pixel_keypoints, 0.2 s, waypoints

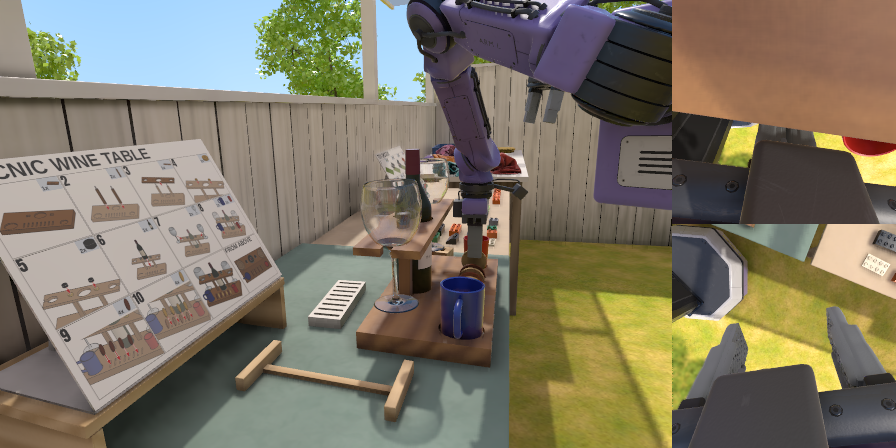R 503 -262 1090, -16 97 19, -17 -22 96, 70. L 305 60 970, 5 97 24, 36 -24 90, 5. Base. Camera 1153, -5 -97 -24

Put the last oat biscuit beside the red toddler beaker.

R713266500 L638462503637539505635544499
